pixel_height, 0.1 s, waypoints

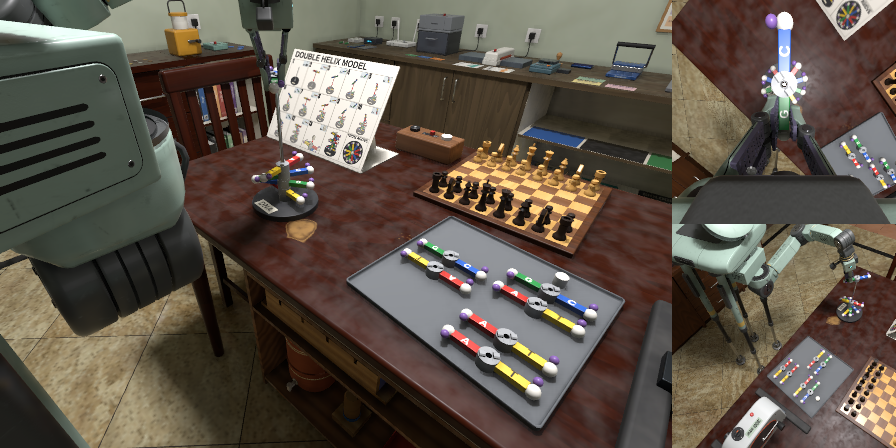R -116 156 726, -2 97 25, 100 0 9, 13. Base. Camera 461, 0 56 83, 100 -1 0

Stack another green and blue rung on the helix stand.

R273080298500499500487 B500500500
